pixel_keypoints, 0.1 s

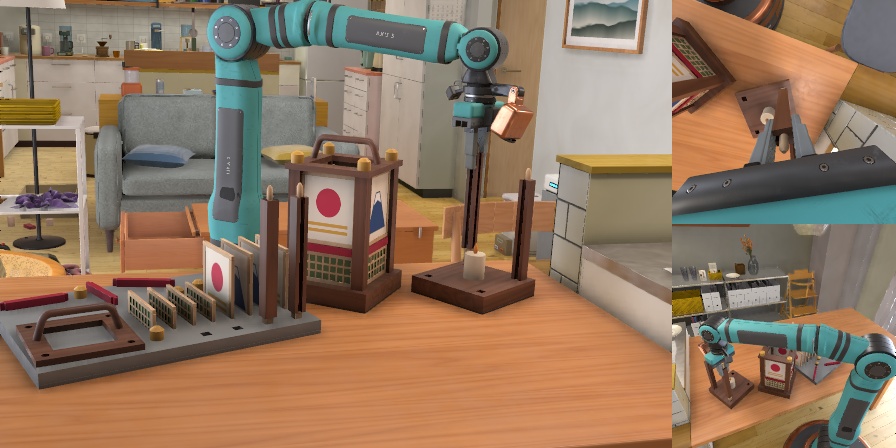R 281 -124 1700, -3 97 23, 71 -14 69, 22. Camera 519, 3 -97 -24

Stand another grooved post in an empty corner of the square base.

R641317499634407504639405495
